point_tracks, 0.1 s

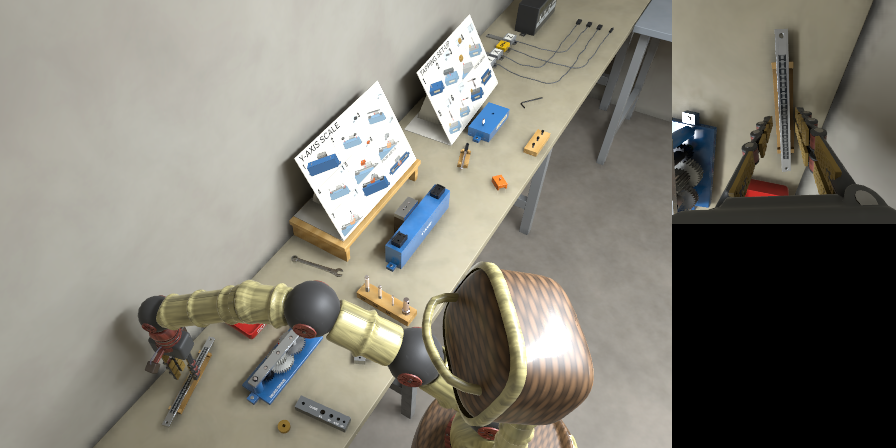R -391 385 1583, 6 65 76, -95 -20 24, 37. Base. Camera 1472, -7 -66 -75
0: (173.6, 347.3, 1.492)
1: (195.3, 372.9, 1.576)
2: (175.8, 367.3, 1.590)
base: (0.000, 0.000, 0.000)

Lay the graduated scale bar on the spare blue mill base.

0: (174.2, 348.9, 1.498)
1: (195.7, 374.8, 1.581)
2: (176.4, 369.0, 1.595)
